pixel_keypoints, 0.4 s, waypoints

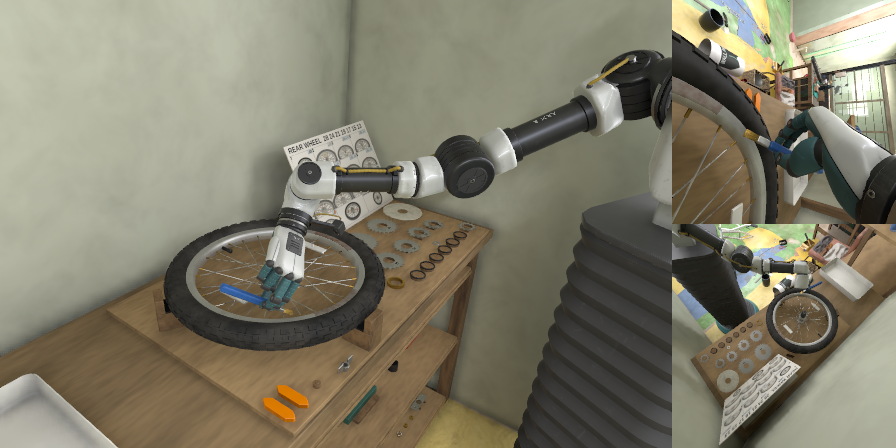R -129 145 903, -56 80 22, 30 44 -85, 8, tips 14 35 124, 23 58 125, 6 59 125, -10 43 56, -22 42 51. Base. Camera 1477, 4 -89 -45

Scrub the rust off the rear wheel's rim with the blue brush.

R485535514451609499455616508t505526488i498485494m501489495r500500500l501499501 B500500500
